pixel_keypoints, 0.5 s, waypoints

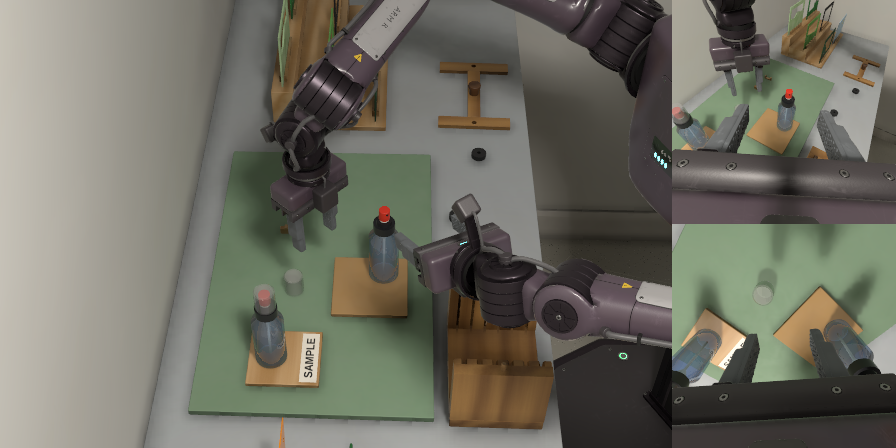R -33 12 1578, 6 71 70, 72 -52 46, 52. L 124 12 1363, -34 -31 89, 92 -30 25, 72. Base. Camera 1300, -3 -69 -73

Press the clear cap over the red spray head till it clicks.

R450467524436564526473531524 L635558500 B500500500
